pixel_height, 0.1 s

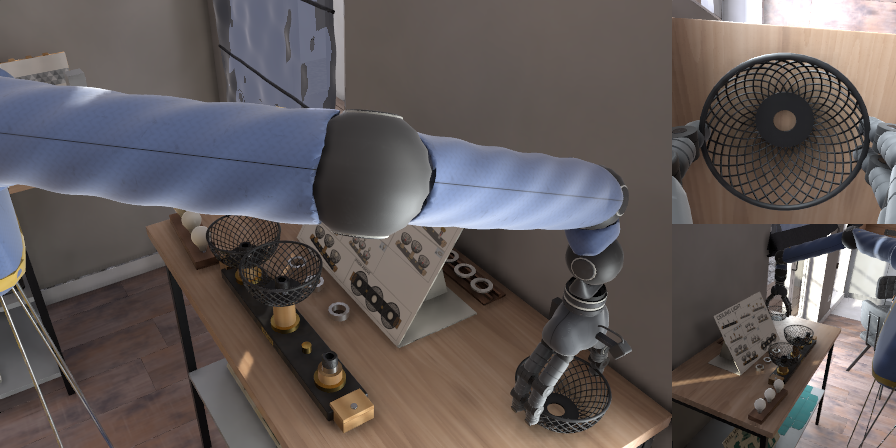R 358 817 739, 1 100 0, -85 1 -52, 142, tips 0 -83 177, 15 82 178, -15 82 178. Base. Camera 877, -1 55 83, 100 2 0

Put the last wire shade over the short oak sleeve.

R562381069500500500486t500509503i500493502m500492501 B500500500
